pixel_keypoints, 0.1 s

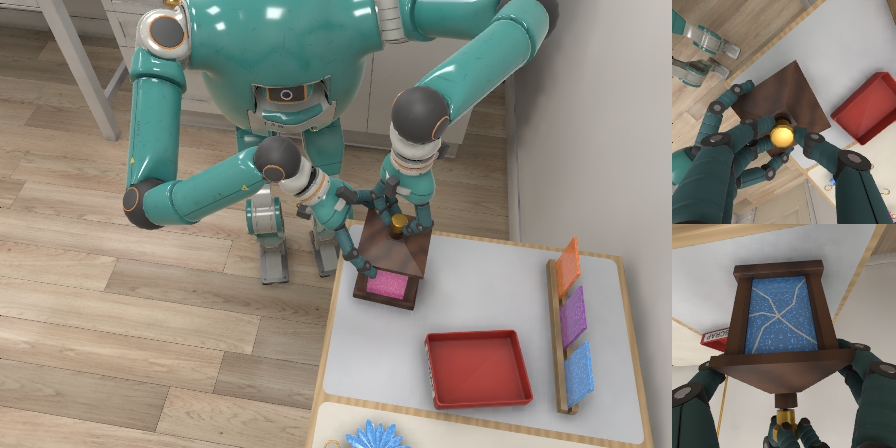R 72 26 934, 69 54 48, 24 -80 54, 110, tips 0 -65 145, 12 60 146, -12 63 147. L 105 -5 870, -1 57 82, 66 62 -42, 19, tips 0 18 145, 12 -17 147, -12 -17 147. Base. Camera 1691, 1 -56 -83

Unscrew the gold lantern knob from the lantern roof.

R493464501533562505546482496t500534502i500477502m500471502 L572421500570496507557490493t500488495i500510497m500508497 B500500500
